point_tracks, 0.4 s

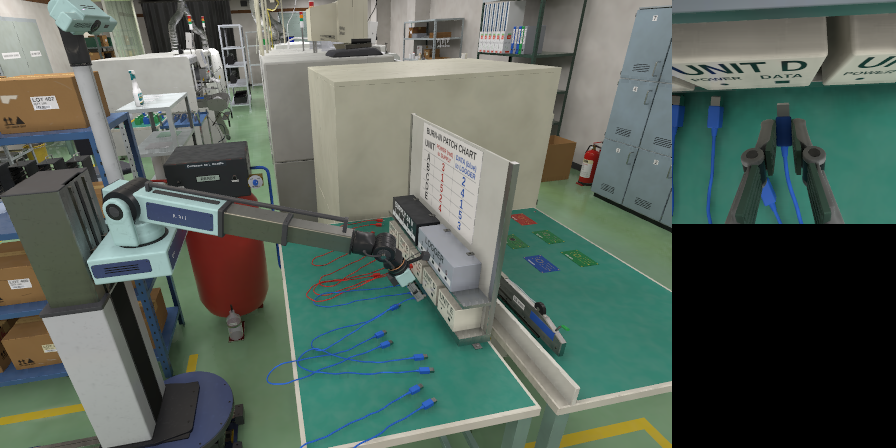R 271 235 1306, 53 72 45, 18 43 -89, 14. Base. Camera 861, -4 -90 -44
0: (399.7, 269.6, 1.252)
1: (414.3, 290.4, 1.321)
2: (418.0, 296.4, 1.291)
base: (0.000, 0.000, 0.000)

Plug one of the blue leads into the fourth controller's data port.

0: (409.8, 268.0, 1.254)
1: (424.3, 290.0, 1.319)
2: (426.7, 293.5, 1.301)
